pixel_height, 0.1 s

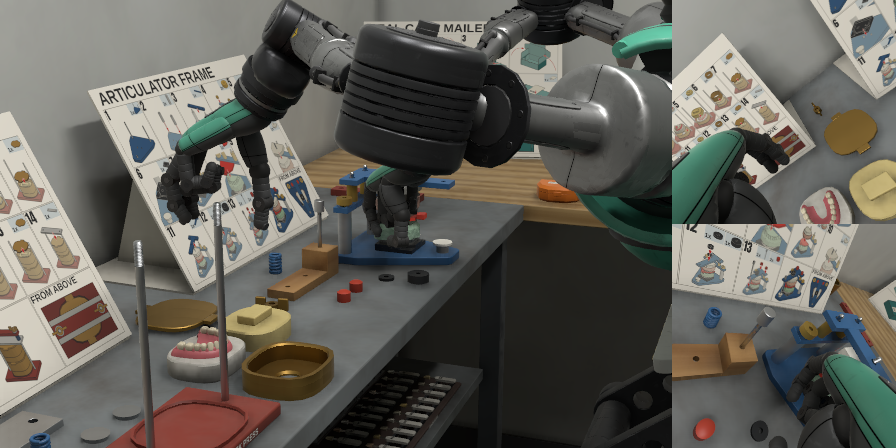R 62 427 1437, -1 100 1, -36 -1 93, 22, tips 17 21 107, 17 72 108, 6 44 74, -10 40 66, -21 39 59. L -125 305 1150, 0 100 0, 92 0 -39, 73, tips 15 -3 125, 24 -91 126, 6 -91 125, -10 -40 66, -22 -39 60. Base. Camera 479, 0 27 96, 100 1 0

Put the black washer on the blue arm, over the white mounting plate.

R385246047500501499499t499500500i500499500m500500500r500500500l500500500 L223212173500500500501t500500500i500500500m500499500r500500500l500500500
